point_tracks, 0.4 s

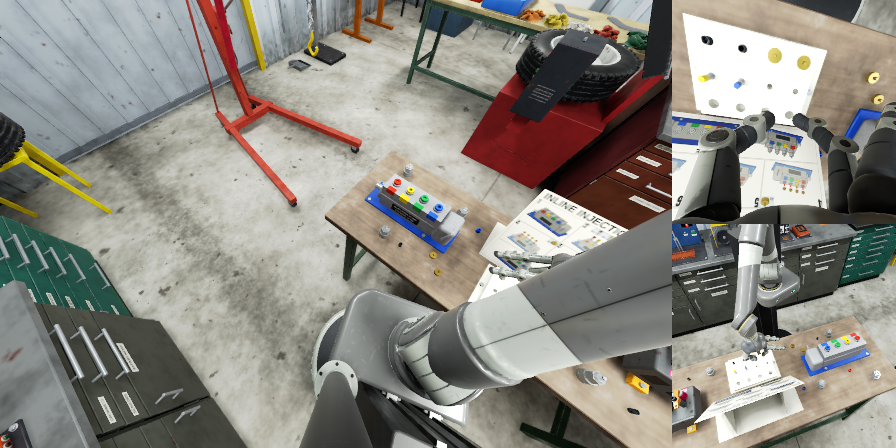R 590 183 665, -6 45 89, -84 -50 19, 23, tips 0 -24 176, 30 125 157, 0 22 178, -30 125 157. Base. Camera 820, 0 -49 -87
0: (574.7, 274.9, 0.559)
1: (540.9, 288.7, 0.661)
2: (526.3, 280.7, 0.670)
3: (0.000, -0.024, 0.176)
4: (0.030, 0.125, 0.157)
5: (0.000, 0.022, 0.178)
6: (-0.030, 0.125, 0.157)
base: (0.000, 0.000, 0.000)

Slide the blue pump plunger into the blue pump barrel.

0: (593.3, 302.4, 0.562)
1: (557.1, 312.0, 0.664)
2: (542.3, 303.8, 0.673)
4: (0.030, 0.124, 0.157)
6: (-0.030, 0.124, 0.158)
